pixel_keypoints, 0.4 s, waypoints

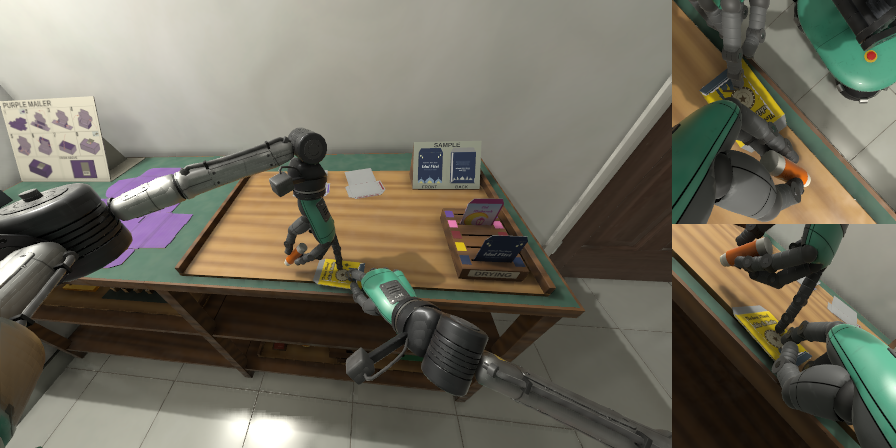R 58 154 478, -13 50 86, -31 -84 44, 0, tips 33 78 95, 29 109 122, 6 40 64, -9 38 59, -22 37 54. L -83 63 504, -57 63 53, -78 -62 -11, 12, tips 16 -32 124, 21 -59 127, 4 -58 126, -18 -141 102, -20 -37 55. Base. Head 18 29. Camera 1205, -7 -74 -67

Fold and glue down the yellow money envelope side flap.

R565561595535604550531590552t500500500i500501500m500500501r500500500l500500500 L492492510456542506463550504t501489497i499508497m500505498r498501500l500501501 B500500500
